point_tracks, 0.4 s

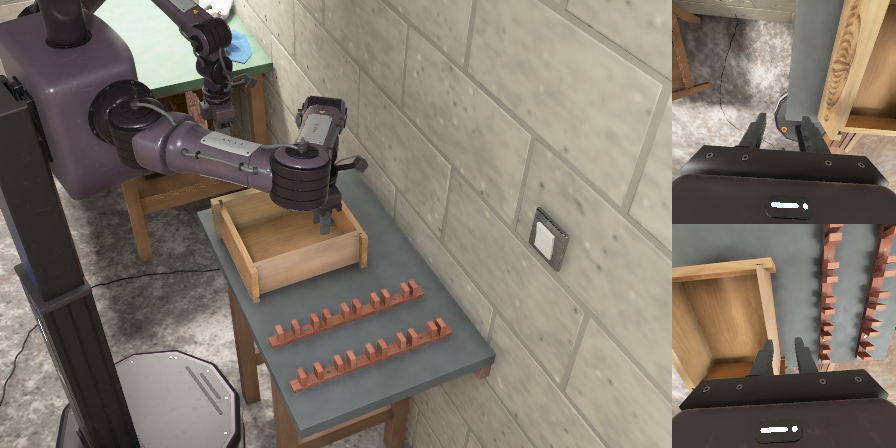R -32 -1 1623, -2 74 67, 41 62 -67, 30. L -284 -212 1859, -1 74 67, 41 61 -68, 50. Base. Camera 1286, 0 -74 -67
0: (320.3, 180.0, 1.542)
1: (315.7, 215.6, 1.639)
2: (324.7, 229.8, 1.606)
10: (217.3, 97.8, 1.778)
11: (226.4, 146.2, 1.835)
12: (217.9, 131.2, 1.883)
base: (0.000, 0.000, 0.000)

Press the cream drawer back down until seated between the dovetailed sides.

0: (322.9, 180.3, 1.555)
1: (318.2, 215.7, 1.653)
2: (327.2, 229.7, 1.619)
10: (217.2, 97.8, 1.779)
11: (226.3, 146.3, 1.835)
12: (217.8, 131.3, 1.883)
